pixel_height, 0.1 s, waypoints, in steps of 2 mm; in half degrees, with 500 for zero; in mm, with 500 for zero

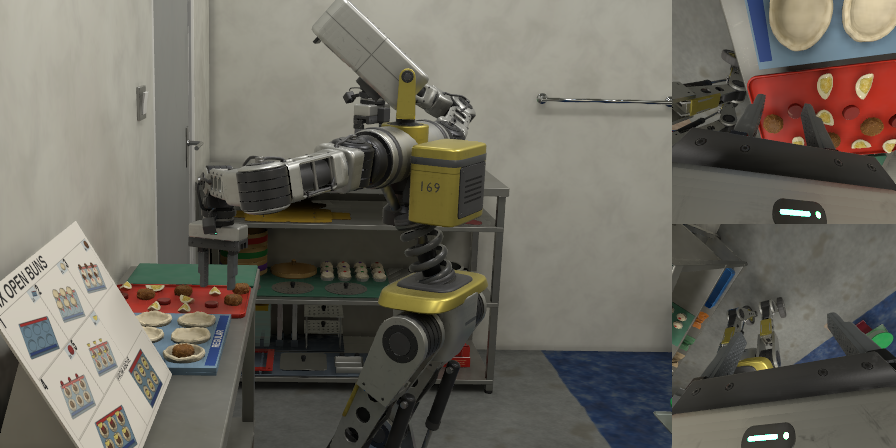R 98 294 2269, 0 100 0, 52 0 85, 110. L -228 500 1721, -1 100 -3, -95 0 31, 49. Camera 1429, 1 21 98, 100 -3 0

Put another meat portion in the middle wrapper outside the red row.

R370150567500499500500 L230275464504500498500
